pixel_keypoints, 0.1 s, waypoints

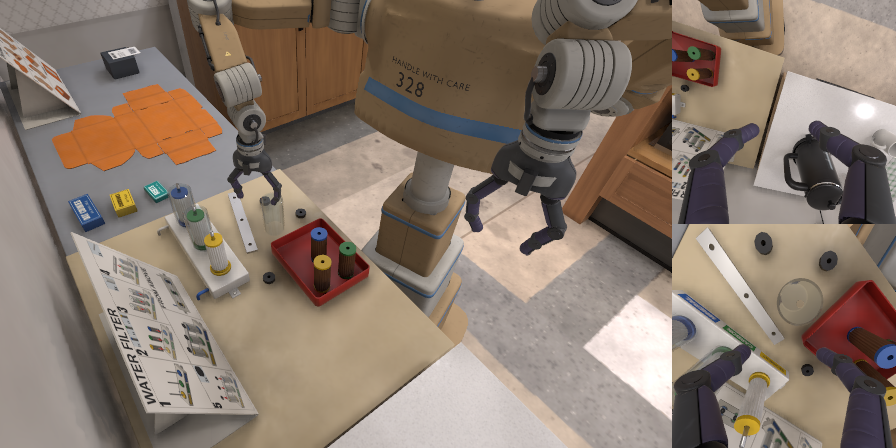R -200 -68 1060, -4 69 72, 97 19 -13, 71, tips 0 -44 146, 0 44 147. L 232 15 586, -3 69 72, 83 42 -37, 54, tips 0 35 146, 0 -35 147. Base. Camera 888, 4 -69 -72

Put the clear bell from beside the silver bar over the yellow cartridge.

R429390534415441532451451531t500500500i500500500 L697414500692534498638497501t500500500i500499500 B500500500
